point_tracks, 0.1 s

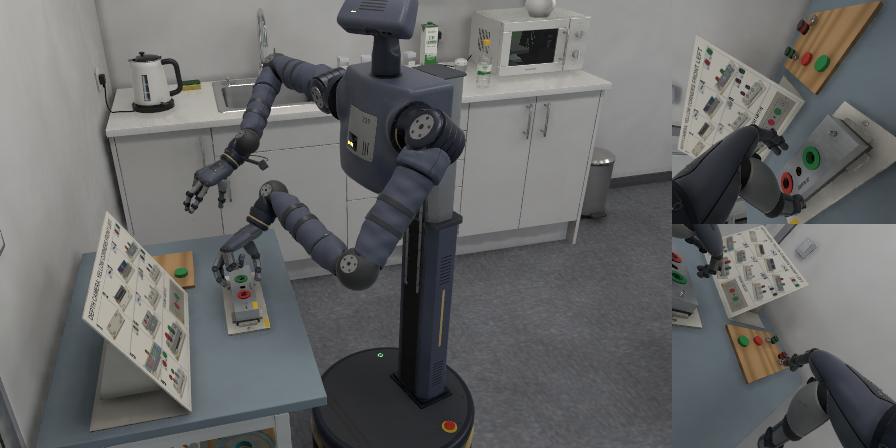R -373 -50 1740, -33 87 37, -60 11 -79, 96, tips 16 -11 123, 24 105 125, 6 105 125, -10 40 66, -22 39 60. L -235 134 1494, 11 99 9, 97 -13 19, 66, tips 15 -6 125, 24 -87 125, 7 -87 125, -10 -40 66, -21 -39 59. Base. Camera 897, -2 -88 -48
0: (215.6, 167.6, 1.696)
1: (220.0, 203.7, 1.786)
2: (188.8, 207.2, 1.694)
3: (0.016, -0.011, 0.123)
4: (0.024, 0.105, 0.125)
5: (0.006, 0.105, 0.125)
6: (-0.010, 0.040, 0.066)
7: (-0.022, 0.039, 0.060)
10: (233.4, 229.3, 1.483)
11: (256.8, 275.0, 1.503)
12: (221.9, 280.0, 1.486)
13: (0.015, -0.006, 0.125)
14: (0.024, -0.087, 0.125)
15: (0.007, -0.087, 0.125)
16: (-0.010, -0.040, 0.066)
17: (-0.021, -0.039, 0.059)
base: (0.000, 0.000, 0.000)

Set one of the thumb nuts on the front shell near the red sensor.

0: (209.9, 168.5, 1.688)
1: (213.1, 205.7, 1.769)
2: (184.9, 207.4, 1.696)
3: (0.015, 0.005, 0.124)
4: (0.024, 0.093, 0.126)
5: (0.006, 0.092, 0.125)
6: (-0.010, 0.039, 0.067)
7: (-0.021, 0.039, 0.060)
10: (239.4, 230.5, 1.466)
11: (259.5, 277.5, 1.493)
12: (224.1, 280.3, 1.475)
14: (0.024, -0.086, 0.125)
base: (0.000, 0.000, -0.001)
